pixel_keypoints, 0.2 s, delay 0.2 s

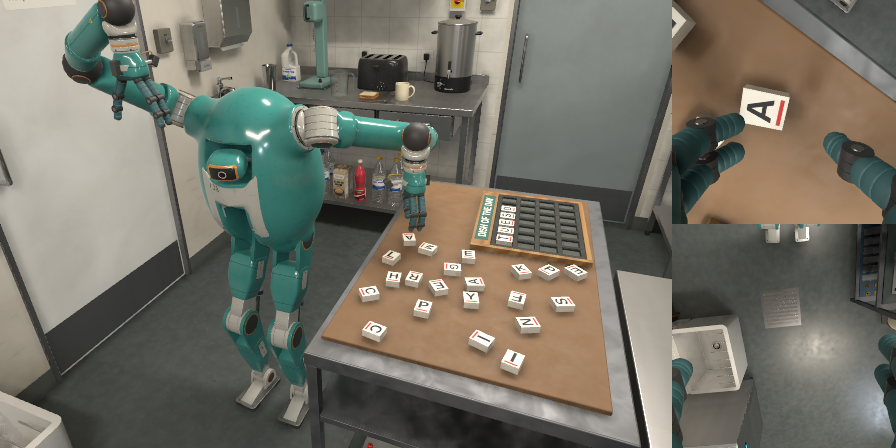R -460 -252 1122, 2 88 47, 90 18 -39, 126, tips 0 -75 146, 12 74 147, -12 74 147. L 207 -12 1307, 2 88 47, -14 -46 88, 56, tips 0 37 146, 12 -35 147, -12 -36 147. Base. Camera 679, -2 -88 -47

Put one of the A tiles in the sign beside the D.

R293260500 L570440496566490499570512492t500501500i500500500m500500500 B500500500
